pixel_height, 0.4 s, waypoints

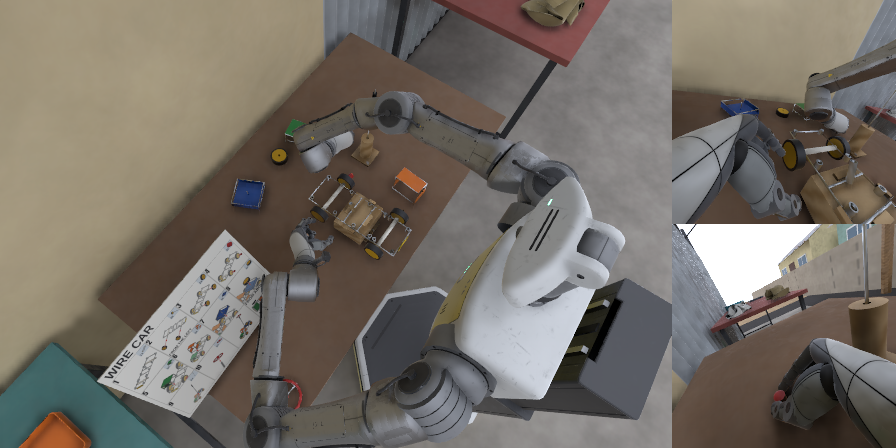R 19 1189 850, -18 59 79, 97 -1 23, 7, tips 16 33 134, 17 65 136, 7 47 80, -11 43 71. L -28 1134 444, 54 62 57, 72 0 -69, 39, tips 12 -13 134, 16 -88 135, 7 -47 80, -11 -43 72. Base. Camera 1204, 1 93 38, 100 -1 0

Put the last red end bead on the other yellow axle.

R336125016500500500493t501510497i502489496m500500497r500500497 L320229071500500500499t500500500i501499500m500500500r500499500 B500500500
